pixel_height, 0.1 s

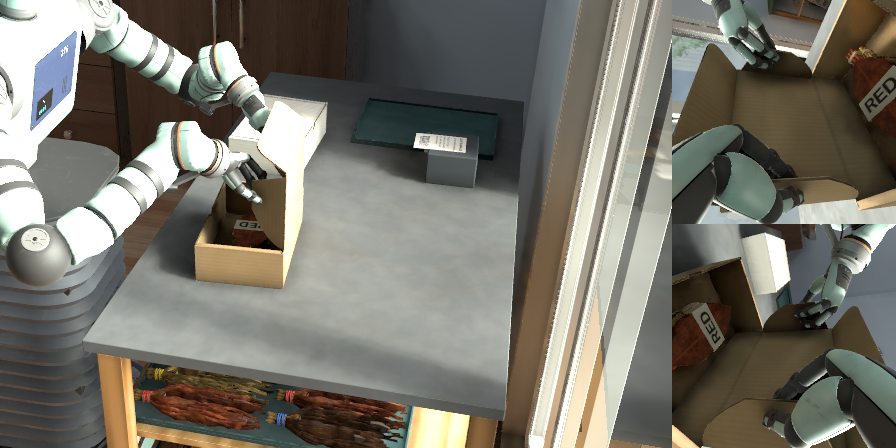R -99 809 1432, 59 81 -6, 28 -14 95, 0, tips 14 31 103, 17 40 104, 4 42 103. L -69 810 1630, 59 81 9, -34 14 93, 0, tips 12 -31 103, 17 -39 104, 3 -47 103. Base. Camera 982, 2 51 86, 100 -4 0

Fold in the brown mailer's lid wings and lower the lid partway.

R259195172500496500500t502525487i498477485m500498499 L281147171500500500500t507472485i498520488m500502499
